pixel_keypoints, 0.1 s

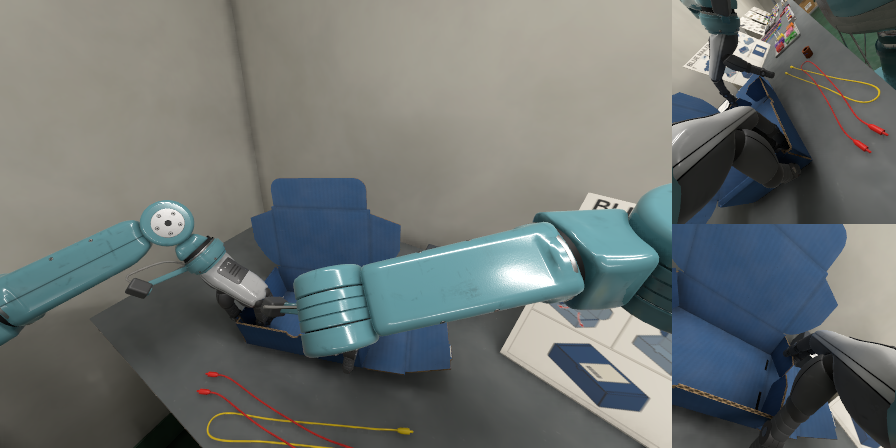R 51 160 438, 8 77 64, 48 -59 65, 96, tips 11 -30 114, 22 104 125, 2 103 127. L -150 179 484, 1 82 57, -98 -10 17, 15, tips 14 -27 124, 21 -56 125, 5 -58 126. Base. Head 8 31. Camera 1243, 0 -85 -52

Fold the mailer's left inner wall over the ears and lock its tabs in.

R537551521519677492545594509t501499500i496499500m503500497 L402575501412645499422647504t502496499i500503499m500501500 B500500500
